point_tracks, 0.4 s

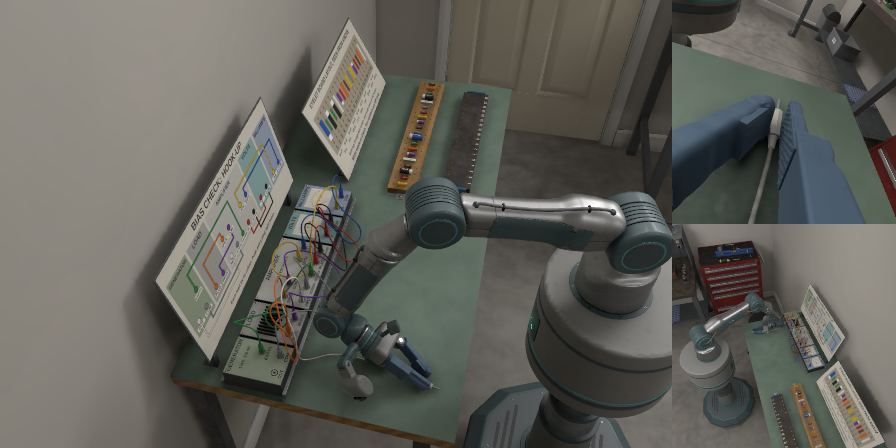R 196 351 1449, 81 59 -5, -45 56 -69, 10. Base. Camera 1328, -5 -68 -73
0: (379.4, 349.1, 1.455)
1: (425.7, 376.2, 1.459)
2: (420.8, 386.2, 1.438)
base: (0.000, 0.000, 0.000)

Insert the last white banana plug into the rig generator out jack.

0: (378.4, 347.5, 1.447)
1: (423.9, 376.6, 1.450)
2: (420.7, 383.3, 1.436)
